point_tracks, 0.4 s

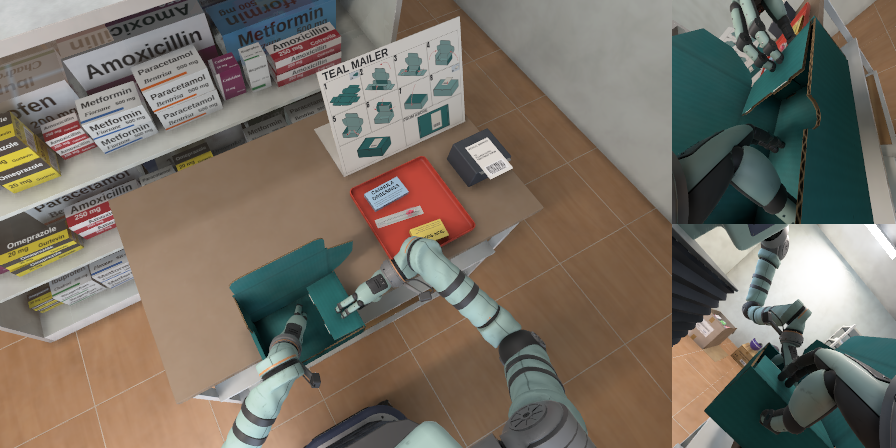R 37 196 933, -45 59 67, -75 15 -64, 42, tips 13 13 104, 18 66 105, 3 69 106. L -97 257 970, -16 36 92, -25 89 -39, 81, tips 14 10 102, 18 -85 105, 3 -90 105. Base. Camera 1719, 0 -42 -91
0: (378.7, 282.8, 0.853)
1: (360.7, 304.7, 0.953)
2: (341.2, 312.4, 0.914)
3: (0.013, 0.013, 0.104)
4: (0.018, 0.066, 0.105)
5: (0.003, 0.069, 0.106)
10: (298.1, 324.3, 0.859)
11: (288.1, 352.2, 0.950)
12: (300.4, 310.3, 0.989)
13: (0.014, 0.010, 0.102)
14: (0.018, -0.085, 0.105)
15: (0.003, -0.090, 0.105)
base: (0.000, 0.000, 0.000)

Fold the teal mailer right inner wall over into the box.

0: (371.7, 285.5, 0.854)
1: (357.1, 305.9, 0.956)
2: (340.2, 313.1, 0.927)
3: (0.013, 0.021, 0.104)
4: (0.018, 0.061, 0.105)
5: (0.004, 0.065, 0.105)
10: (297.9, 325.0, 0.870)
11: (288.3, 350.8, 0.962)
12: (299.3, 313.6, 0.998)
13: (0.016, 0.006, 0.103)
14: (0.019, -0.074, 0.107)
15: (0.003, -0.090, 0.106)
